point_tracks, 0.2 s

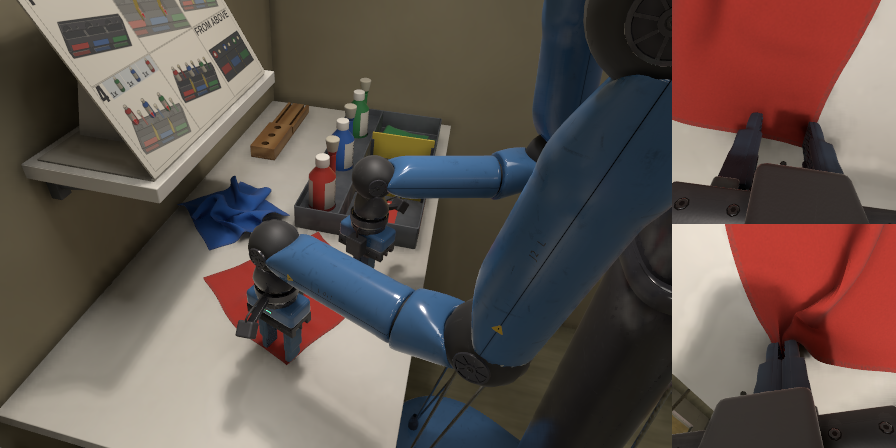R 52 101 973, -6 81 58, -80 -38 46, 4. L -94 207 846, -3 79 61, 81 37 -45, 40. Base. Camera 704, 3 -79 -62
0: (367.1, 225.1, 0.903)
1: (366.4, 276.8, 0.967)
2: (356.4, 271.5, 0.978)
10: (276.9, 294.6, 0.772)
11: (293.6, 352.1, 0.832)
12: (267.0, 335.2, 0.859)
base: (0.000, 0.000, 0.000)

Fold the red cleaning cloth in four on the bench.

0: (367.1, 225.1, 0.903)
1: (366.8, 276.9, 0.967)
2: (356.1, 271.4, 0.978)
10: (277.3, 296.6, 0.775)
11: (293.8, 353.6, 0.836)
12: (267.3, 336.7, 0.862)
